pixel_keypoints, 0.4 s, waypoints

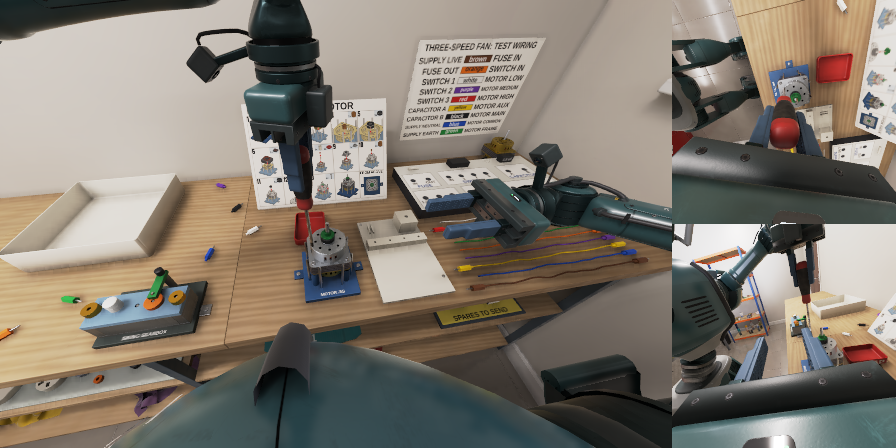R 163 -10 339, -99 12 -12, -16 -70 70, 48. L -50 -70 323, 1 71 71, 25 -69 68, 29. Base. Head -10 45. Camera 473, 0 -71 -71

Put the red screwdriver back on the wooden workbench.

R671476497 L485295401486441396494453460 B500500500 E500500
